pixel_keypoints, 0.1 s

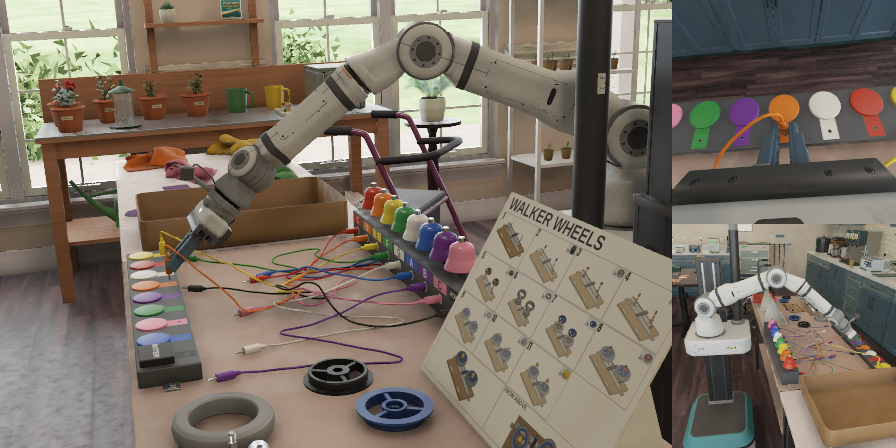R -297 71 1481, -65 76 1, -27 -24 93, 11. Base. Camera 1302, -4 -97 -26

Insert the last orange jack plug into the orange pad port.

R380485501338563504337558498 B500500500
